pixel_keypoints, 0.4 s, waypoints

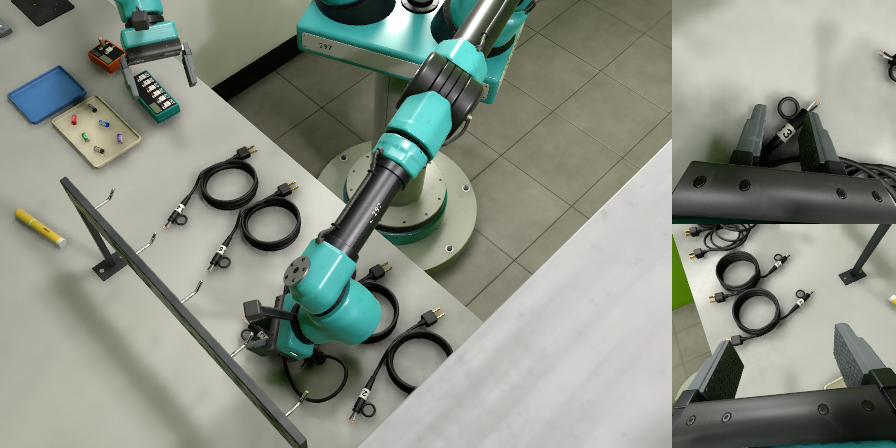R -310 -249 1228, 27 96 10, -91 28 -31, 94. L -122 184 1128, -73 30 61, 11 -84 54, 36. Camera 1067, -1 -55 -84

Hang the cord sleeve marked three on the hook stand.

L477642500426657492424673509
